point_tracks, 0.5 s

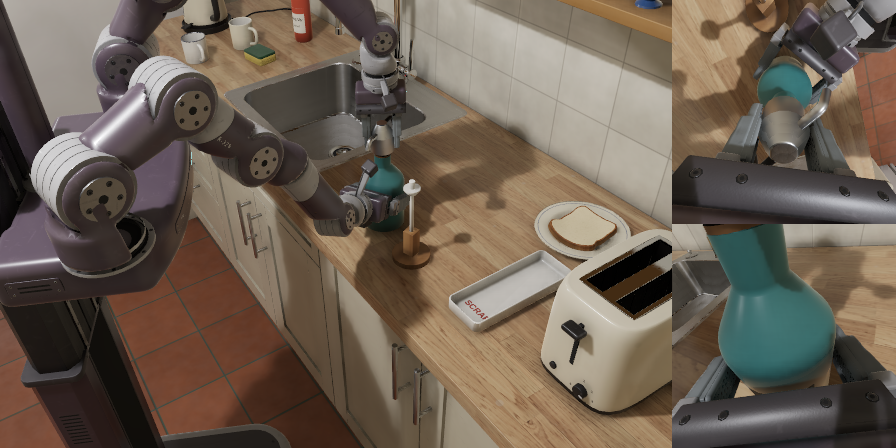R 104 -66 1401, 48 -25 84, 87 27 -42, 91. L 93 -169 1311, 7 77 63, -100 2 9, 47. Base. Camera 907, -6 -78 -63
0: (358.3, 205.2, 1.300)
1: (360.6, 186.2, 1.424)
2: (406.9, 198.9, 1.377)
10: (379.5, 85.1, 1.235)
11: (364.5, 139.6, 1.314)
12: (398.0, 138.5, 1.308)
base: (0.000, 0.000, 0.000)

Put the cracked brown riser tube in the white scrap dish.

0: (357.7, 202.7, 1.293)
1: (359.5, 183.4, 1.418)
2: (407.4, 196.6, 1.370)
10: (369.4, 52.5, 1.253)
11: (362.7, 110.4, 1.327)
12: (389.5, 103.4, 1.332)
